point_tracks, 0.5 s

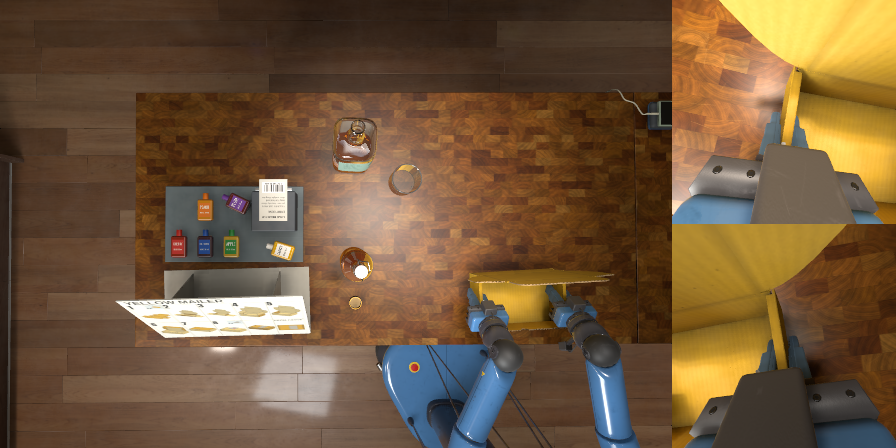R 627 189 1152, -3 -51 86, 100 -5 1, 17. L 397 201 1150, -4 -51 86, 100 -5 1, 13. Base. Camera 1175, 1 -2 -100
0: (576.5, 318.8, 1.048)
1: (547.0, 289.3, 1.152)
2: (559.8, 288.7, 1.152)
10: (489.1, 323.3, 1.046)
11: (479.5, 292.8, 1.150)
12: (468.0, 293.4, 1.150)
base: (0.000, 0.000, 0.000)

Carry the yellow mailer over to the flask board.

0: (579.3, 322.2, 1.042)
1: (551.2, 292.2, 1.146)
2: (560.9, 291.8, 1.146)
10: (490.6, 324.9, 1.039)
11: (480.5, 294.3, 1.142)
12: (470.7, 294.5, 1.142)
